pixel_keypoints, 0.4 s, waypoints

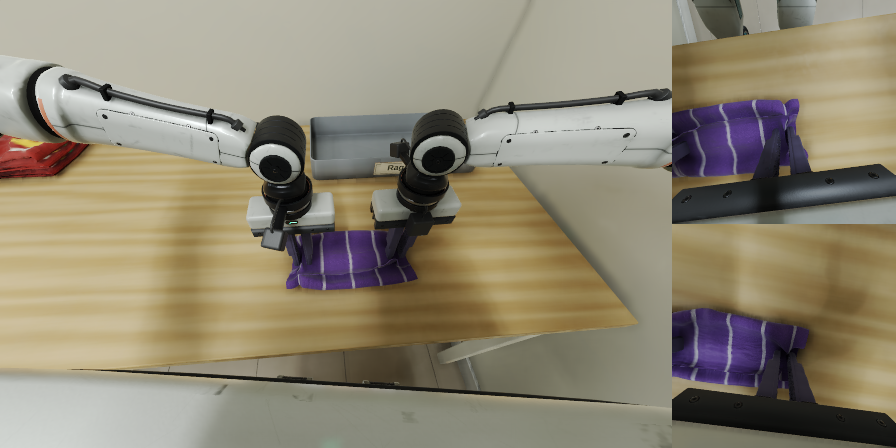R 127 58 485, 1 60 80, 100 -8 5, 14. L -69 71 475, -1 61 79, -100 7 -6, 14. Base. Head 3 53. Camera 436, 0 -61 -80

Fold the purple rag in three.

R570487506549541503562539503 L461497506462551506474549505 B500500500 E500499
